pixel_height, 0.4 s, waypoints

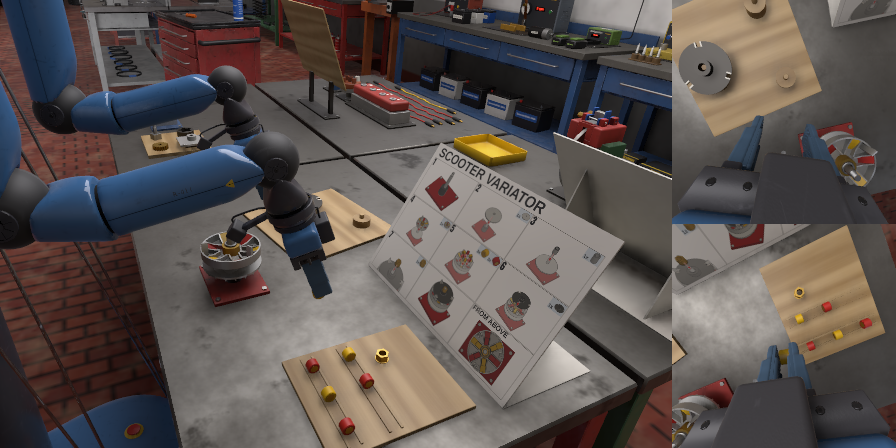R -8 458 626, 31 95 7, 20 0 -98, 14. L -131 448 959, 31 95 1, 5 0 -100, 53. Base. Camera 599, 2 49 87, 100 -4 0

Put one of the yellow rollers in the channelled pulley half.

R285251147499513503496 L286172144501469498504 B500500500
